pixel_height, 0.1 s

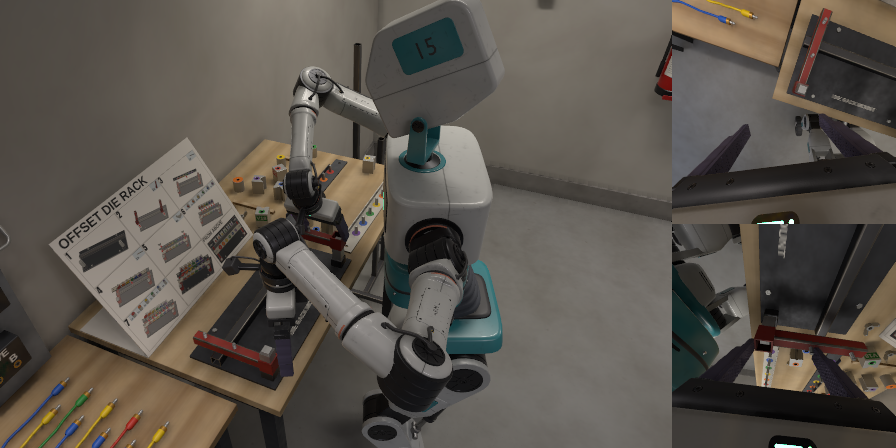R -40 888 1060, 19 88 43, -92 0 40, 107. L -105 811 636, 0 100 0, -5 0 100, 128. Base. Camera 1004, -1 63 77, 100 1 0

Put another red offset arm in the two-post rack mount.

R325236095500500500490 L287339193 B500500500
